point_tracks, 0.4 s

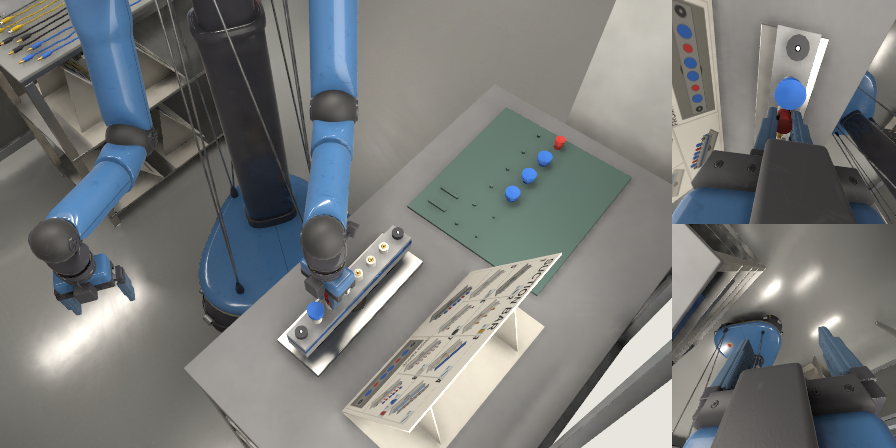R -457 148 1190, 4 54 84, -96 25 -11, 94. L -12 144 1194, 4 54 84, -74 -55 39, 22. Base. Camera 1207, -4 -54 -84
0: (78.4, 269.2, 1.089)
1: (131.6, 290.7, 1.196)
2: (73.4, 306.1, 1.183)
10: (325.9, 266.4, 1.094)
11: (321.5, 289.5, 1.202)
12: (337.0, 301.9, 1.186)
base: (0.000, 0.000, 0.000)

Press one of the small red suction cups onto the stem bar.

0: (78.5, 270.1, 1.088)
1: (131.7, 291.4, 1.196)
2: (73.5, 306.8, 1.183)
10: (325.4, 265.7, 1.090)
11: (325.0, 291.7, 1.195)
12: (332.5, 297.8, 1.188)
